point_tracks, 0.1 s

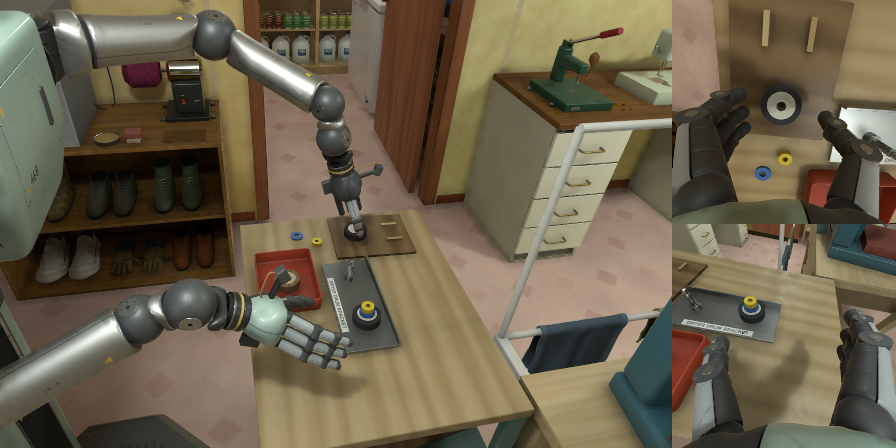R -26 177 837, 82 24 51, 39 42 -82, 126, tips 0 -76 145, 23 74 147, 0 74 147, -23 74 147. L 45 -13 1192, 22 74 63, 21 60 -77, 81, tips 0 50 145, 23 -49 147, 0 -49 146, -23 -48 146. Base. Camera 769, 4 -80 -60
0: (257.8, 314.4, 0.775)
1: (306.1, 301.2, 0.897)
2: (336.6, 351.4, 0.777)
3: (0.000, -0.076, 0.145)
4: (0.023, 0.074, 0.147)
5: (0.000, 0.074, 0.147)
6: (-0.023, 0.074, 0.147)
10: (343.4, 179.1, 1.116)
11: (358.2, 230.3, 1.153)
12: (348.6, 206.3, 1.231)
13: (0.000, 0.050, 0.145)
14: (0.023, -0.049, 0.147)
15: (0.000, -0.049, 0.146)
16: (-0.023, -0.048, 0.146)
base: (0.000, 0.000, 0.000)

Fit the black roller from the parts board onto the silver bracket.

0: (257.7, 314.4, 0.775)
1: (306.0, 301.1, 0.897)
2: (336.4, 351.4, 0.777)
3: (0.000, -0.075, 0.145)
10: (344.5, 179.7, 1.120)
11: (359.5, 230.7, 1.157)
12: (349.8, 206.6, 1.235)
14: (0.023, -0.049, 0.146)
15: (0.000, -0.049, 0.147)
16: (-0.023, -0.049, 0.146)
